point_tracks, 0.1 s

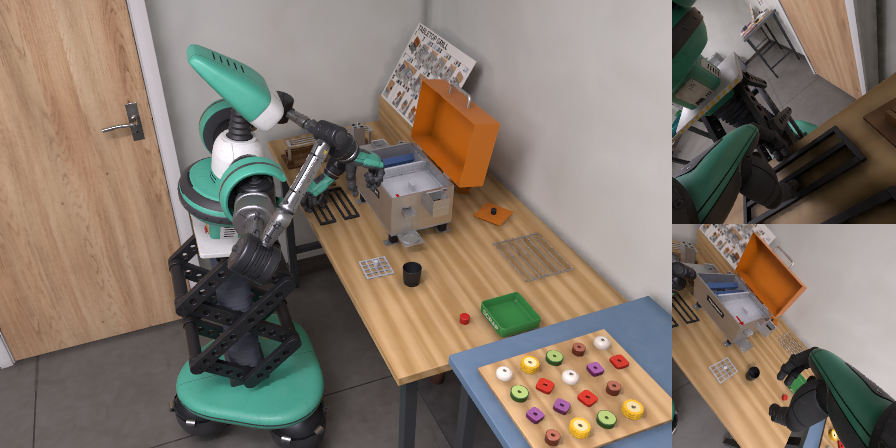R 69 -90 1610, 4 81 58, 80 -37 47, 34, tips 15 22 125, 24 71 125, 7 71 125, -10 40 66, -21 39 59. L -69 -61 2241, 3 81 58, 95 -21 25, 35, tips 15 -22 124, 24 -71 126, 6 -72 125, -10 -40 66, -22 -39 60. Base. Camera 1265, -4 -81 -58
0: (361.9, 145.0, 1.541)
1: (354.1, 191.0, 1.598)
2: (370.8, 183.6, 1.623)
3: (0.015, 0.022, 0.125)
4: (0.024, 0.071, 0.125)
5: (0.007, 0.071, 0.125)
6: (-0.010, 0.040, 0.066)
7: (-0.021, 0.039, 0.059)
10: (313.4, 176.1, 2.171)
11: (322.6, 204.0, 2.248)
12: (307.6, 207.2, 2.234)
13: (0.015, -0.022, 0.124)
14: (0.024, -0.071, 0.126)
15: (0.006, -0.072, 0.125)
16: (-0.010, -0.040, 0.066)
17: (-0.022, -0.039, 0.060)
base: (0.000, 0.000, 0.000)

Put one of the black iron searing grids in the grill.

0: (362.0, 145.0, 1.541)
1: (354.2, 191.0, 1.598)
2: (370.9, 183.6, 1.623)
10: (313.2, 177.1, 2.173)
11: (322.5, 204.9, 2.250)
12: (307.5, 208.1, 2.236)
14: (0.024, -0.072, 0.126)
16: (-0.010, -0.040, 0.065)
17: (-0.021, -0.040, 0.059)
